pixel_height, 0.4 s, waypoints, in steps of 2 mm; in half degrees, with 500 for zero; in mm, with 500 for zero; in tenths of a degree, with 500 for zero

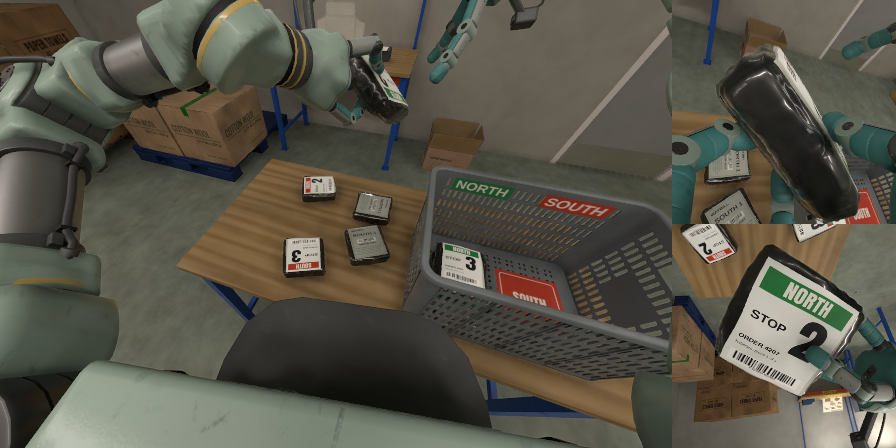R 119 88 445, -63 77 9, -60 -41 -69, 142, tips 0 -98 137, 85 49 136, -85 49 136. L 41 145 424, 60 41 69, 64 -76 -9, 42, tips 0 38 146, 20 -14 144, -20 -13 145. Base. Camera 1311, 0 77 64, 100 0 0

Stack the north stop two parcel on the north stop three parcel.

R382072591501497503500t500500500i500500500m500500500 L359086584500500500485t500466485i488525489m509523491 B500500500
